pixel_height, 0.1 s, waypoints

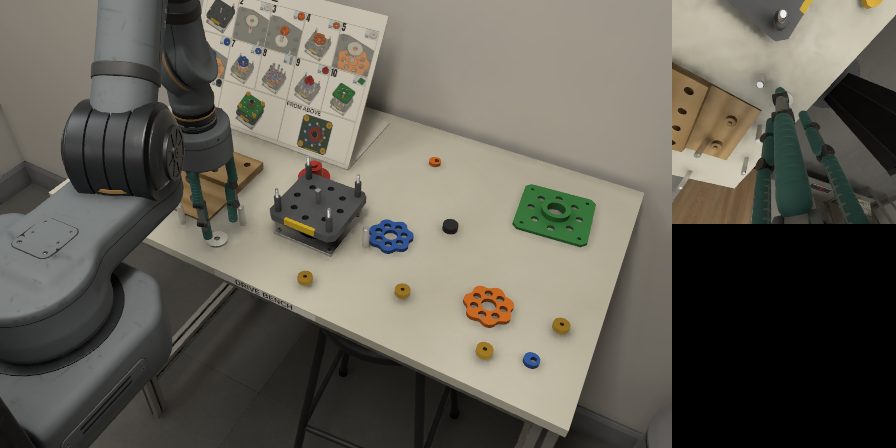R -209 728 782, 0 100 0, 75 0 -66, 50. Base. Camera 781, 0 69 73, 100 0 0

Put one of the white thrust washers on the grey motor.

R215229026501500500500 B500500500
